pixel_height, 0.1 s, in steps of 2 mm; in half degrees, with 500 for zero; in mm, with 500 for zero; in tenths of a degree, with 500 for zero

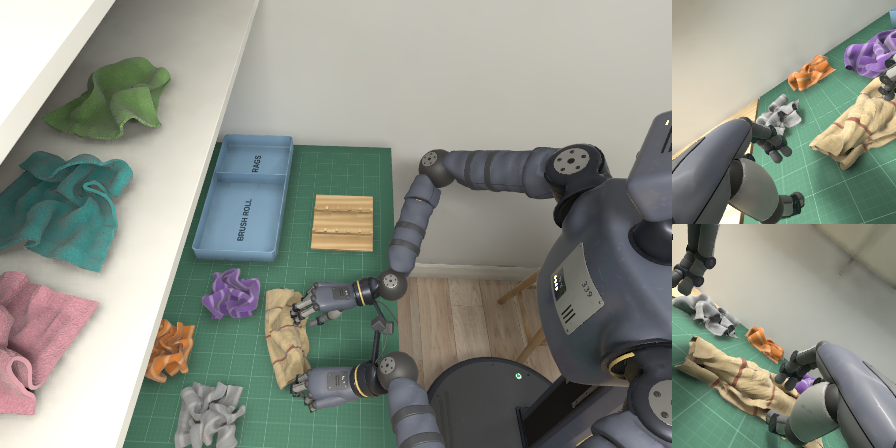R -70 1019 530, -63 77 -11, -76 -64 -13, 31, tips 15 24 124, 24 71 125, 6 71 125, -10 40 65, -21 39 59. L -40 987 355, -26 96 7, 96 26 4, 43, tips 15 -18 125, 24 -76 125, 6 -76 125, -10 -40 66, -22 -39 60. Base. Camera 1840, 0 78 63, 100 0 0

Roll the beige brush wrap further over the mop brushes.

R302322408500500501499t500499500i500500500m500499500r501500500l500500501 L315389426500500500501t500500500i500500500m500500500r500500500l500500500 B500500500
